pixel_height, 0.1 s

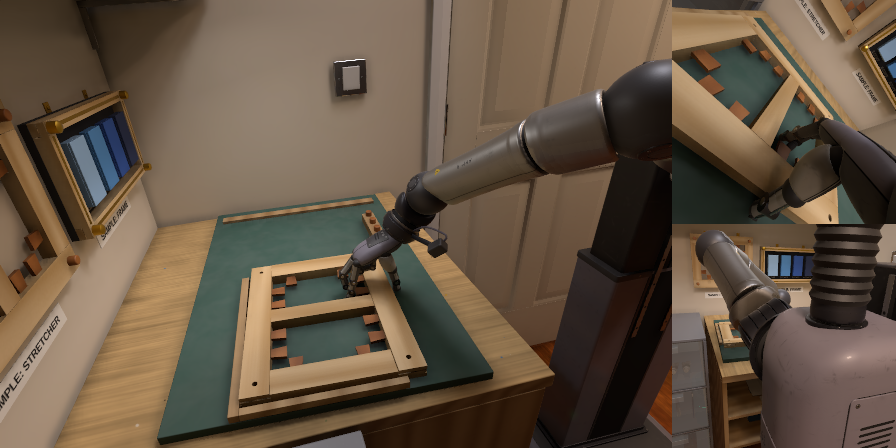R 32 419 536, -1 100 0, -100 -1 -1, 72, tips 8 -6 104, 20 81 107, 5 76 104, -8 34 50. Base. Camera 449, -4 46 88, 100 8 0

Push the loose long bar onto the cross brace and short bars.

R371285048499496503499i500503498m500497500r500500500 B500500500
